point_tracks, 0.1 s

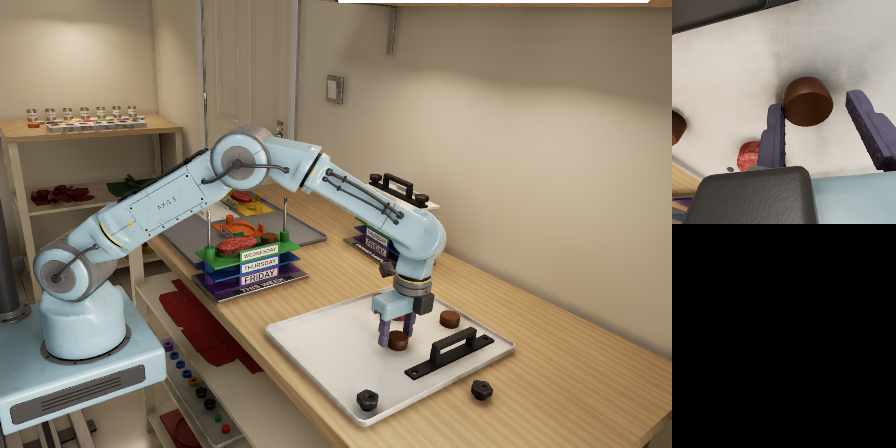R 131 201 947, -7 93 36, -80 16 -58, 50. Base. Camera 546, 6 -93 -36
0: (412.8, 273.3, 0.904)
1: (417.8, 325.2, 0.967)
2: (390.9, 335.9, 0.927)
base: (0.000, 0.000, 0.000)

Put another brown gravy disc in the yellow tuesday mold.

0: (412.8, 273.3, 0.904)
1: (414.7, 326.4, 0.963)
2: (394.3, 334.5, 0.932)
